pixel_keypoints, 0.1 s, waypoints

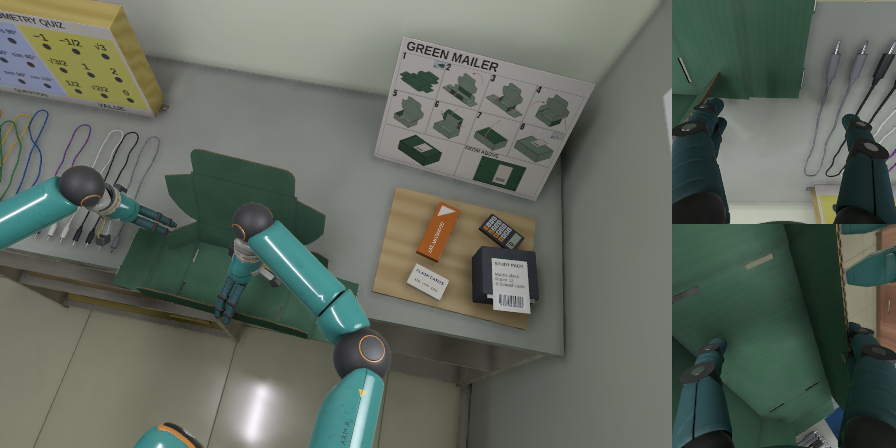R -195 147 999, -20 64 75, -52 58 -63, 126, tips 0 -74 146, 12 73 147, -12 73 147. L -444 -7 1041, 1 26 97, -97 -23 7, 126, tips 0 75 145, 12 -73 147, -12 -74 146. Base. Camera 1855, 3 -42 -91

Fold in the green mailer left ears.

R415552513431569510389635509t500494498i500501500m500495502 L291493483283506482347523487t500499501i500500500m500500500 B500500500
